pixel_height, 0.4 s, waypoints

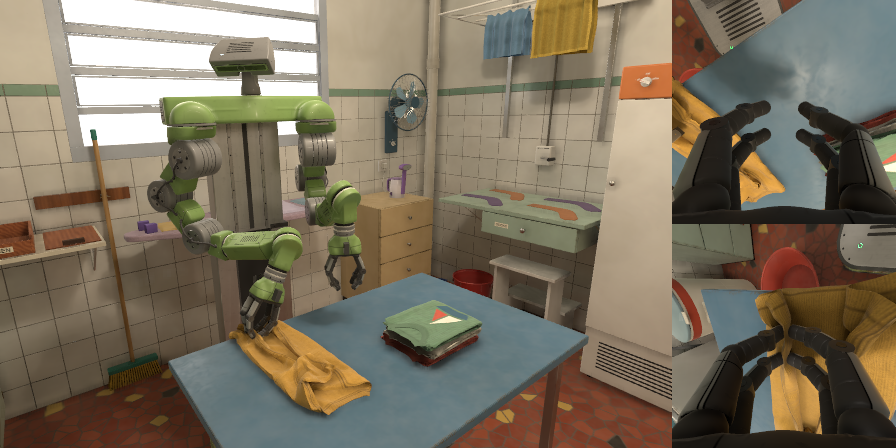R -239 565 1005, -39 87 -29, 70 49 53, 0, tips 18 -5 147, 18 12 146, -18 10 146, -18 -6 147. L 15 478 1116, 0 100 0, 99 0 12, 30, tips 18 23 146, 18 -23 146, -18 -23 146, -18 23 146. Base. Camera 599, -1 26 97, 100 2 0

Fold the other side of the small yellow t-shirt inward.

R251330034504500494535t500478500i500515500m500518500r500478499 L344282121500500500499t500500500i500500500m500500500r500500500
